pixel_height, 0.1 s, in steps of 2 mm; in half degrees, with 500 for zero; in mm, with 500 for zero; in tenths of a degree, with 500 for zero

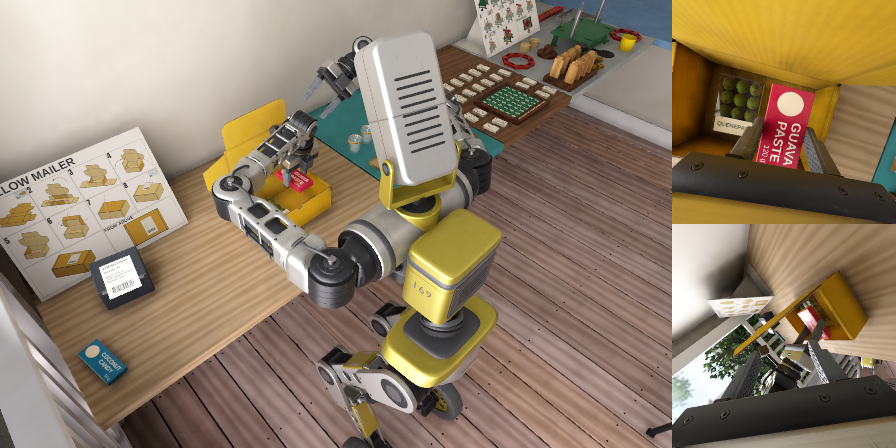R -67 729 1167, -66 53 -54, 63 78 0, 66. L -129 880 1034, -18 97 18, 72 0 70, 54. Base. Camera 1773, -1 72 69, 100 1 0

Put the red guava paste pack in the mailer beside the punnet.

R314105522 L297190416501500500498 B500500500
